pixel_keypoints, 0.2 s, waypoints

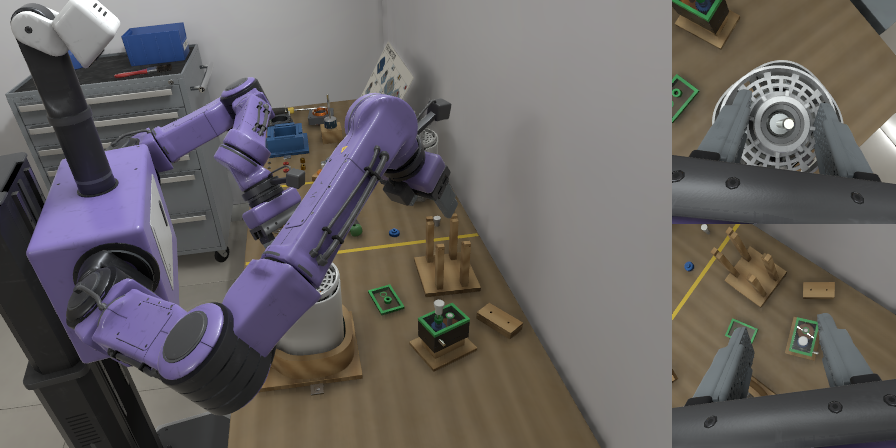R 148 -36 817, 44 41 80, 76 30 -58, 58. L -56 66 896, 49 87 10, -69 45 -56, 56. Base. Camera 763, -9 -83 -55

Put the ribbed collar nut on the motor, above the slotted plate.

R567407500572454500614475500 L433470505453575508480546502 B500500500
